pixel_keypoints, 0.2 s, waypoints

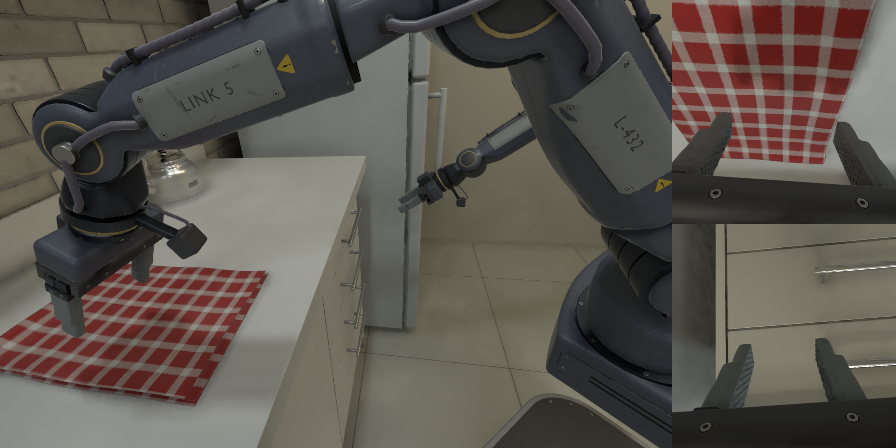R 206 -62 995, -75 48 45, -20 49 -85, 51. L -276 89 395, -36 75 56, -28 48 -83, 84. Camera 477, -8 -87 -48

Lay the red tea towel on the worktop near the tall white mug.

R600438500 L292462436251631440325546453
